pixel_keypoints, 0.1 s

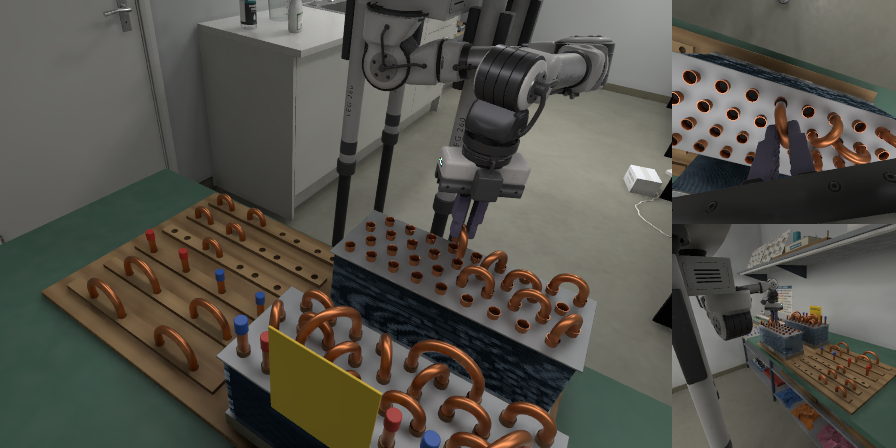R 190 7 644, -7 80 60, 100 8 0, 12. Base. Camera 596, 7 -80 -59

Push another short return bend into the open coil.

R647400502619506501632507501 B500500500
